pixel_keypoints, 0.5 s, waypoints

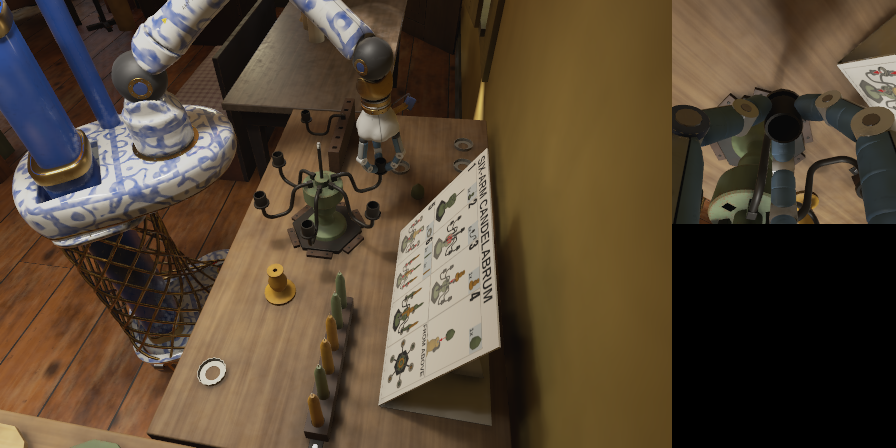R 100 -136 991, 13 66 74, 11 73 -67, 19, tips 0 -18 145, 15 8 146, -15 8 145. Base. Camera 1551, -5 -69 -72

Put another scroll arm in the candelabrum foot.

R540342500542399502545418498t500497500i503502501m498502501 B500500500
